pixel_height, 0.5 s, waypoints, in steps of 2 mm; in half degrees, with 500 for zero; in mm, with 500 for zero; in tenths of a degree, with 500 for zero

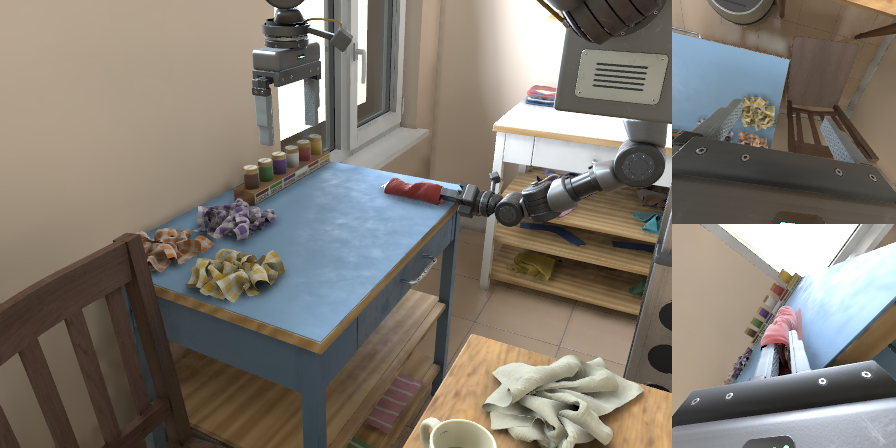R 269 601 1469, -83 0 56, 41 67 62, 15. L -72 248 877, 0 100 0, -51 0 -86, 110. Base. Camera 1385, 0 43 90, 100 1 0

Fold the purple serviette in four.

R452194393500500499500 L289126569 B500500500
